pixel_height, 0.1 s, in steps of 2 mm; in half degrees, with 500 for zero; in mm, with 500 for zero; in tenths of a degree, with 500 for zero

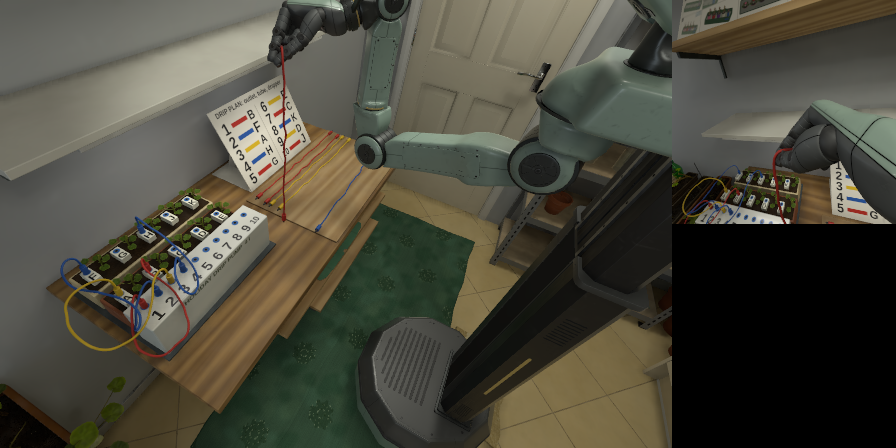R -101 256 728, -52 66 -54, -83 -23 51, 0, tips 18 51 149, 22 63 151, 8 54 75, -14 52 68. Base. Camera 1613, 6 72 69, 100 -9 0

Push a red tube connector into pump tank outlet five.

R276055678t503516494i503483494m500500500r500499500 B500500500
